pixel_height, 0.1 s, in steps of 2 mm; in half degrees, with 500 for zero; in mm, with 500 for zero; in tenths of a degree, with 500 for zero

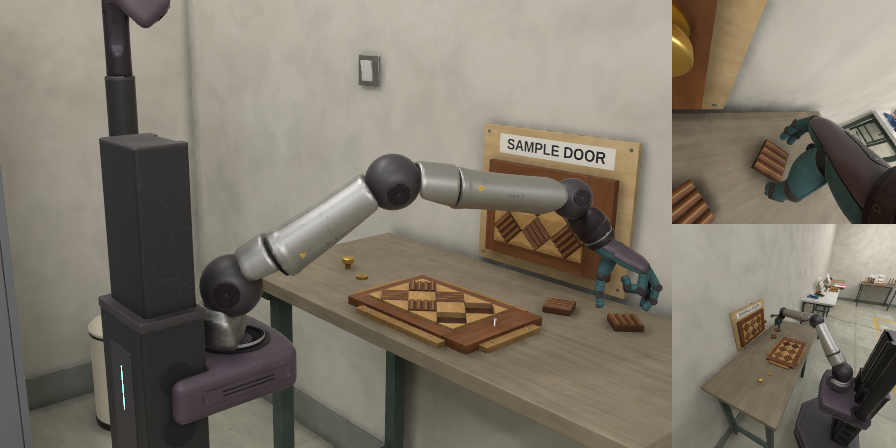R 554 526 1391, 1 100 -1, 100 -1 -9, 68, tips 15 5 125, 24 88 125, 7 89 125, -10 40 66, -22 39 59. Base. Camera 1377, 0 26 97, 100 0 0

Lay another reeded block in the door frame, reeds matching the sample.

R626303424500500499501t499500500i500500500m500500500r500500500l500499499 B500500500
